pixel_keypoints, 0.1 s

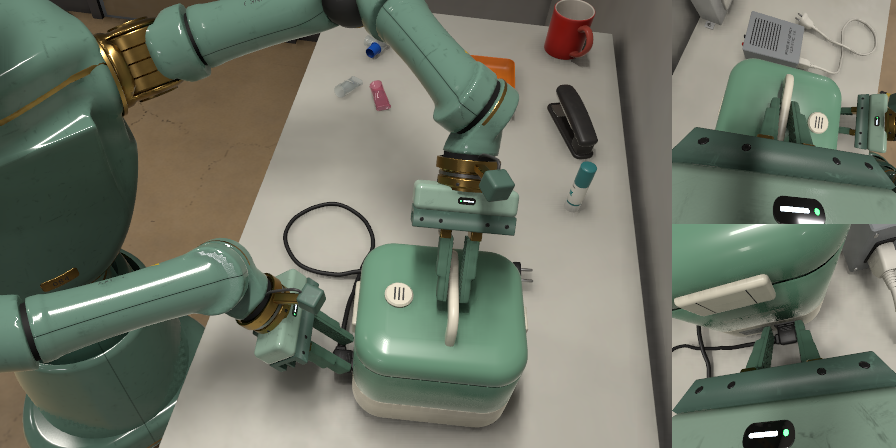R 6 166 824, 68 51 52, -11 77 -62, 31. L 134 76 724, -8 98 18, -99 -9 6, 14. Camera 796, 0 -64 -77

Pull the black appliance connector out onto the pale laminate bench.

R435626497502677487501698510 L628442502608596501625598503
